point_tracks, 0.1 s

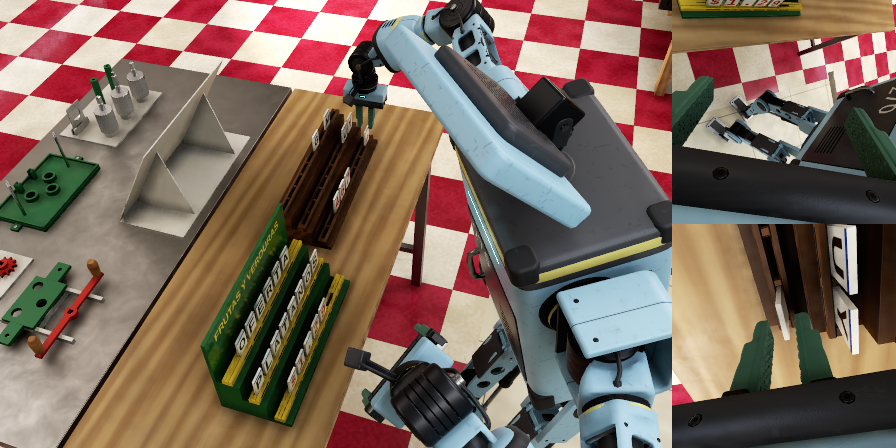R 82 -282 1847, 4 68 73, -95 -20 24, 20. L 86 202 955, -10 -1 99, 63 -77 6, 110. Base. Camera 1253, -4 -68 -73
0: (364.1, 86.1, 1.759)
1: (371.4, 123.0, 1.843)
2: (357.7, 120.7, 1.852)
10: (413.2, 383.9, 0.836)
11: (423.0, 327.8, 0.959)
12: (366.4, 398.2, 0.952)
base: (0.000, 0.000, 0.000)

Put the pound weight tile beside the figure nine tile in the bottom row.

0: (364.6, 90.8, 1.771)
1: (372.1, 127.1, 1.854)
2: (358.5, 124.7, 1.864)
10: (413.3, 383.8, 0.836)
11: (423.1, 327.7, 0.959)
12: (366.5, 398.2, 0.952)
